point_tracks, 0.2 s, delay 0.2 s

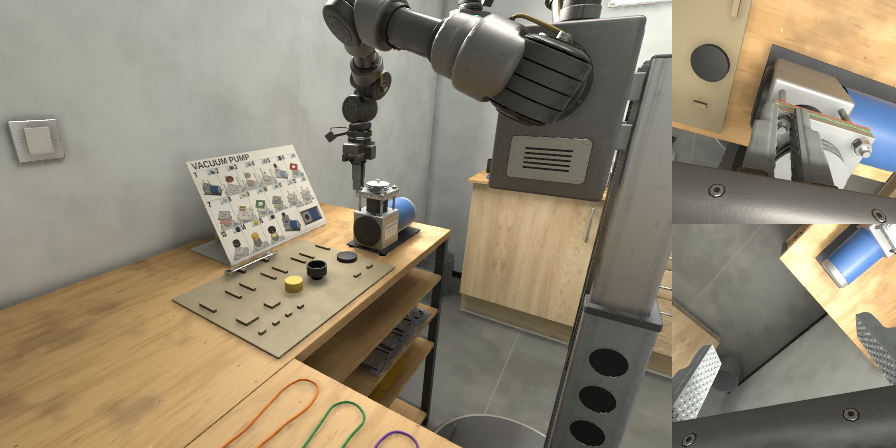R 376 -482 1082, 0 94 34, -91 13 -39, 110. L 64 -112 1064, 0 94 34, 50 -30 81, 12. Base. Camera 444, 0 -94 -34
0: (469.6, 10.4, 1.041)
1: (481.4, 58.1, 1.107)
2: (446.5, 56.3, 1.056)
10: (358.2, 141.2, 1.023)
11: (359.8, 182.6, 1.077)
12: (354.8, 185.0, 1.051)
base: (0.000, 0.000, 0.000)

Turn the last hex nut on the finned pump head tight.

0: (469.9, 10.1, 1.040)
1: (481.7, 57.9, 1.105)
2: (446.8, 56.1, 1.055)
10: (359.9, 141.2, 1.024)
11: (362.5, 183.7, 1.066)
12: (355.5, 183.9, 1.064)
